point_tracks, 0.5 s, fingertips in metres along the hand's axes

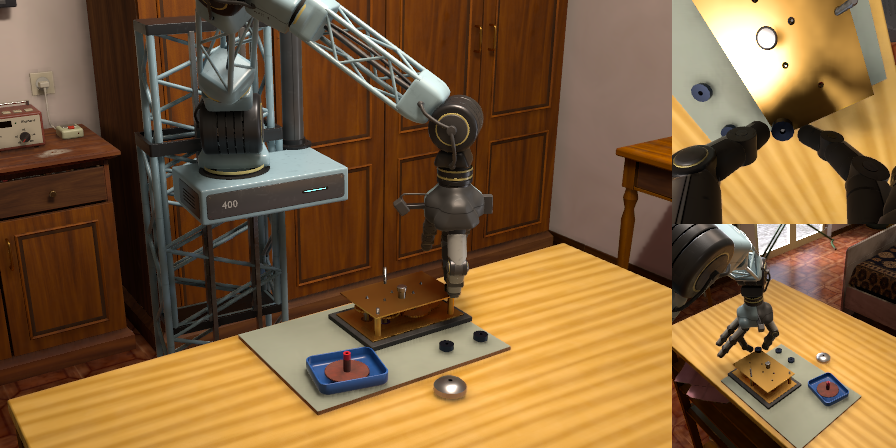R 203 94 1477, 2 93 36, -1 -36 93, 28, tips 0 -27 176, 30 125 157, 0 25 178, -30 125 157. Camera 699, -1 -94 -35
0: (452.7, 212.5, 1.434)
1: (452.8, 282.6, 1.454)
2: (448.9, 271.1, 1.499)
3 thumb: (0.000, -0.027, 0.176)
4 index: (0.030, 0.125, 0.157)
5 middle: (0.000, 0.025, 0.178)
6 ring: (-0.030, 0.125, 0.157)

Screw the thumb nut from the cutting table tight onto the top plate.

0: (451.8, 213.5, 1.434)
1: (451.3, 282.5, 1.458)
2: (448.7, 273.1, 1.495)
3 thumb: (0.000, -0.022, 0.176)
4 index: (0.030, 0.124, 0.157)
5 middle: (0.000, 0.021, 0.178)
6 ring: (-0.030, 0.124, 0.157)
